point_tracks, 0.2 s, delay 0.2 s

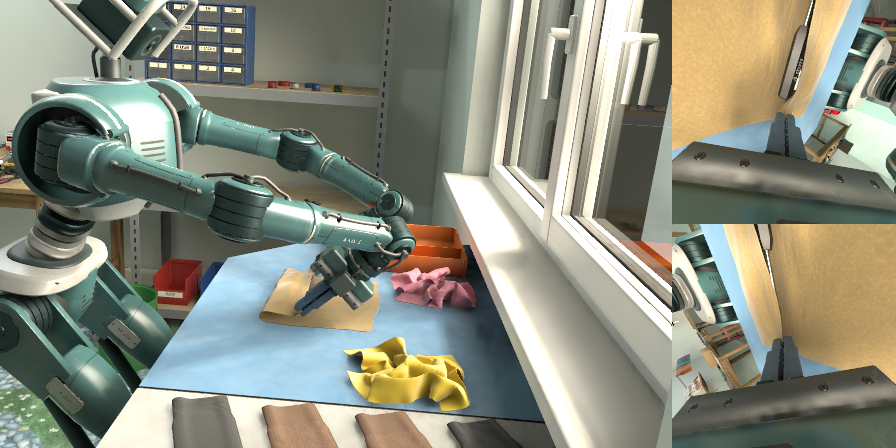R -58 149 1188, -76 60 24, 64 75 17, 3. L -39 92 1393, -77 60 23, -64 -75 -17, 2. Base. Camera 1242, 6 -96 -28
0: (353.9, 266.9, 1.159)
1: (298.7, 300.8, 1.186)
2: (307.0, 310.2, 1.190)
10: (360.6, 232.4, 1.365)
11: (313.4, 262.4, 1.391)
12: (320.1, 270.0, 1.395)
base: (0.000, 0.000, 0.000)

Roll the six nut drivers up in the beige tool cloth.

0: (354.0, 266.9, 1.159)
1: (296.9, 298.8, 1.185)
2: (308.8, 312.2, 1.191)
10: (360.6, 232.4, 1.365)
11: (311.7, 260.4, 1.390)
12: (321.7, 271.9, 1.395)
